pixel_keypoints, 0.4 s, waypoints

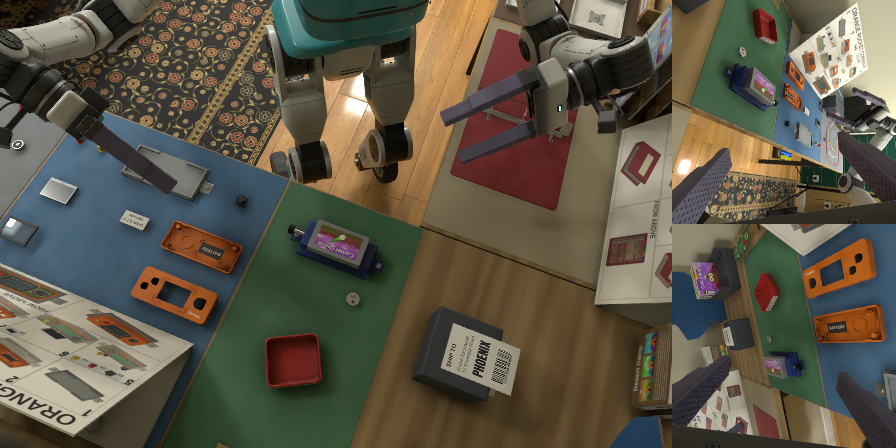R -269 -68 732, 69 59 42, -41 -16 90, 128. L 200 -141 772, -88 37 30, -41 -30 -86, 128. Camera 1661, 5 -40 -91

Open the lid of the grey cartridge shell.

R272367479353455517318449488 L657339482567368524612431490
